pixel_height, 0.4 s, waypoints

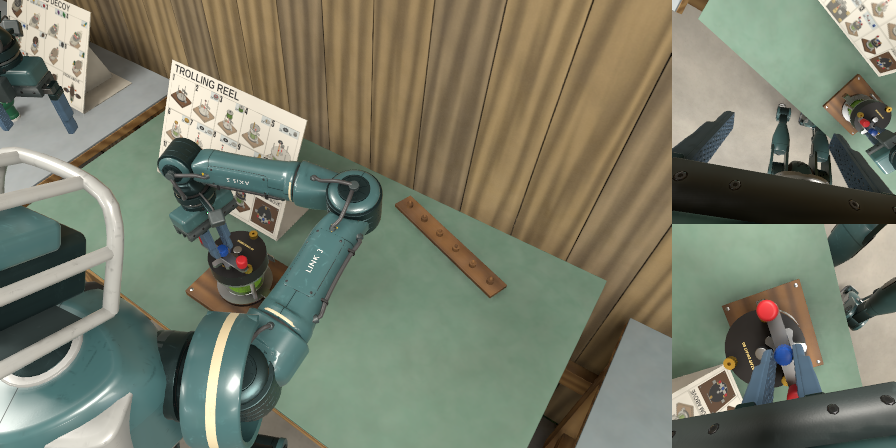R -249 805 624, 14 98 -11, -66 0 -75, 21. L -536 575 724, 0 100 -1, 99 0 -11, 110. Base. Camera 990, -2 77 64, 100 3 0

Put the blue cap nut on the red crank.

R220247180503500504490 L037123415501500500500 B500500500
